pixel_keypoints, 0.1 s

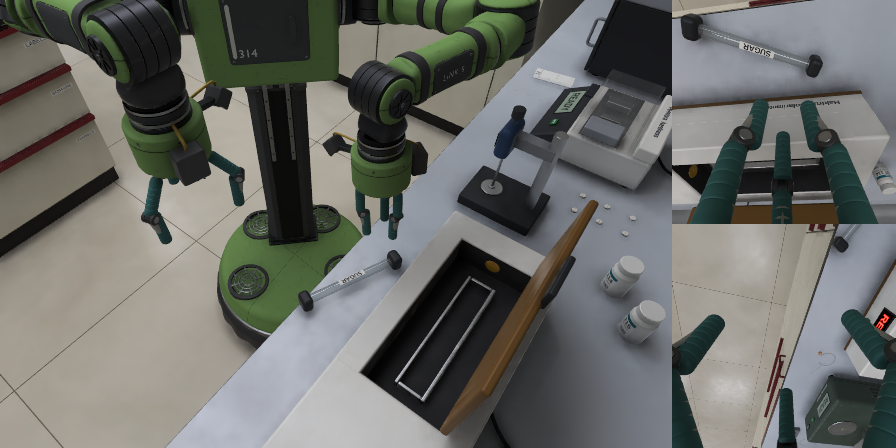R -182 -21 604, 0 64 77, 99 -10 8, 102. L 71 0 736, 7 70 71, 28 -70 65, 34. Camera 720, 0 -64 -77

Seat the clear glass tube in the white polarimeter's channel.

R333365500 L537423542545486544529533529
